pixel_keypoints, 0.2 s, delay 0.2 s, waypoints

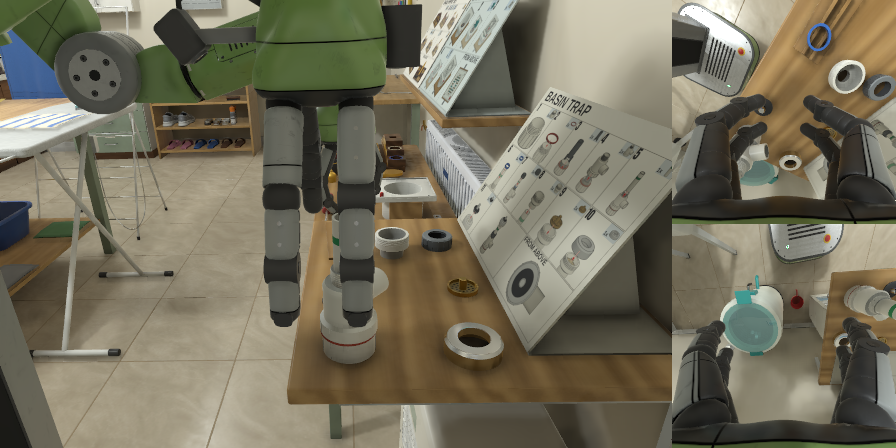R -4 8 306, 3 92 40, 5 -40 92, 126, tips 18 -74 147, 18 74 147, -18 74 147, -18 -74 147. L 11 -39 719, 3 92 40, 83 -25 50, 41, tips 19 29 147, 18 -29 147, -18 -28 146, -18 29 146. Base. Camera 394, -3 -92 -40

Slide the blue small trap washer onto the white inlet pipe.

R485218496486609498498457498 L504373629524474607489479638t500500500i500500500m500500500r500500500 B500500500
